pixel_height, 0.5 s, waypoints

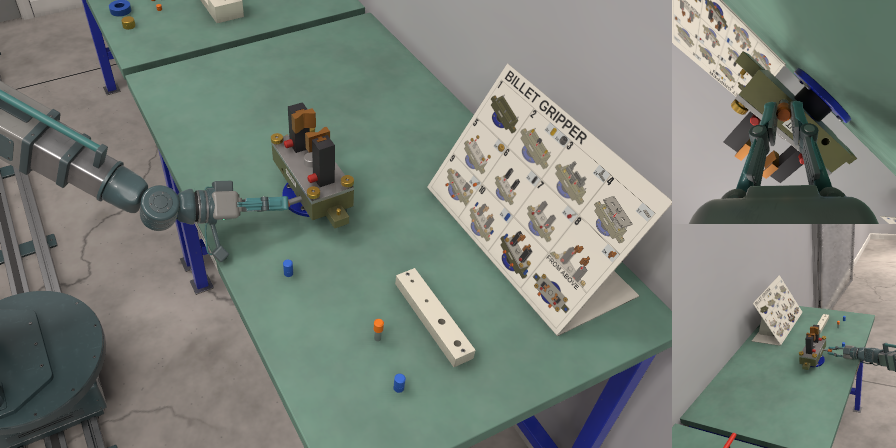R -108 973 972, 95 20 26, -32 71 63, 16. Base. Camera 1027, 0 73 69, 100 0 0

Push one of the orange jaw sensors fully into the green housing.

R285200055500500500493 B500500500
